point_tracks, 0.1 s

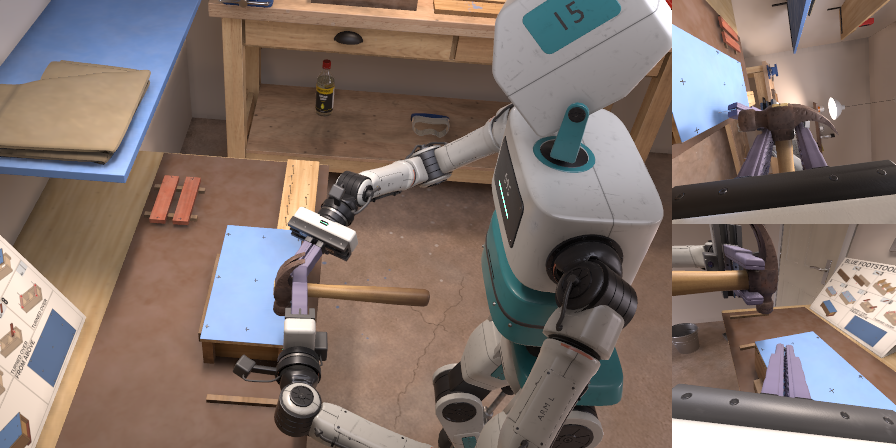R -98 126 1363, -52 76 -39, -85 -39 37, 3. L -63 99 1261, -3 -66 75, 7 -75 -66, 33. Base. Camera 1974, 6 -75 -66
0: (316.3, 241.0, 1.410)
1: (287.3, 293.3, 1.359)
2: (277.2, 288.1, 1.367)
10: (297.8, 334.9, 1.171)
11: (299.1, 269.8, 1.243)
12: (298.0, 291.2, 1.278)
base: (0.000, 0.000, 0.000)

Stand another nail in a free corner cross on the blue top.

0: (318.2, 247.9, 1.397)
1: (289.2, 301.1, 1.346)
2: (278.5, 295.5, 1.355)
10: (298.0, 334.4, 1.170)
11: (299.0, 275.8, 1.253)
12: (298.5, 284.5, 1.267)
